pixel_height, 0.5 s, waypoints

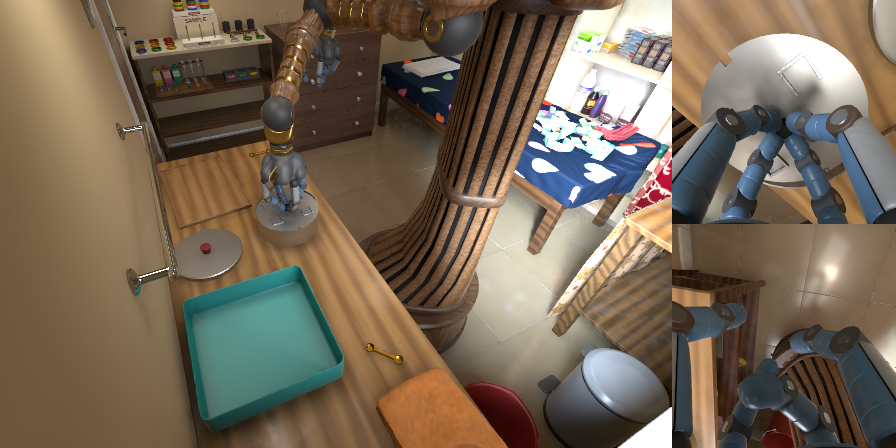R -55 579 1523, -13 99 3, 97 14 -19, 19, tips 0 -64 179, 23 0 179, 0 -26 113, -22 -1 179. L -136 679 834, 0 100 0, -83 0 -56, 11, tips 0 17 178, 17 0 179, 0 -14 178, -14 0 178. Base. Camera 798, 1 67 74, 100 -1 0

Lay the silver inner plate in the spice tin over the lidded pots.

R320080219500500500501t500500500i500500500m500500500r500500500 L286201117498500500489t501486492i477502486m500520488r520501487 B500500500
